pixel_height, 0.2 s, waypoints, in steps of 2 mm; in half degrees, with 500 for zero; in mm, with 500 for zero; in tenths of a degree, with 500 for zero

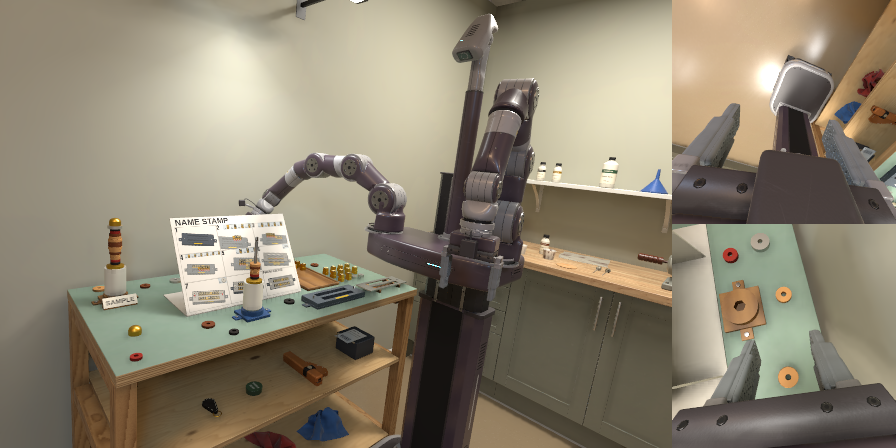R -355 375 1482, -49 81 -31, -63 -8 77, 55. L 318 260 806, 1 100 1, -82 0 58, 94. Base. Camera 1363, 2 18 98, 100 -10 0

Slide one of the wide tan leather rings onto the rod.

R241251471498514493500 L466287551
